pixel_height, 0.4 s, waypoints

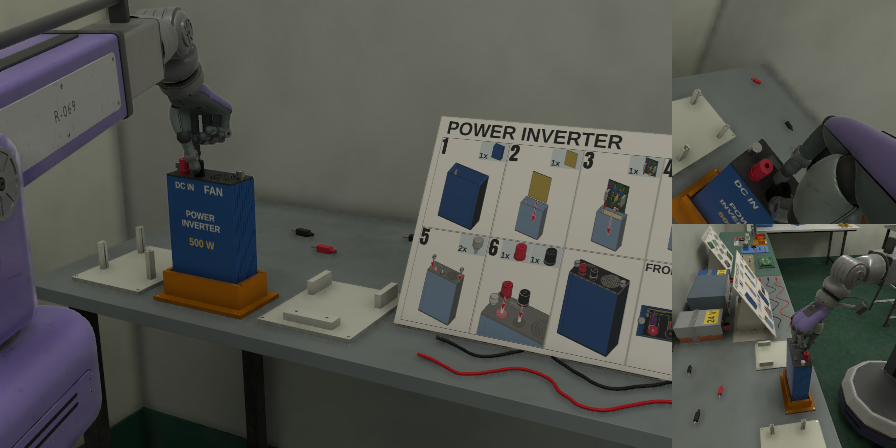R -220 316 1360, 0 100 0, 27 0 96, 0, tips 10 36 123, 18 59 122, 7 35 81, -8 30 74, -18 32 64. Base. Camera 535, -1 29 96, 100 2 0

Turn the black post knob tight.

R195161219500500500502t498498500i505506501m500500500r500500500l500500499
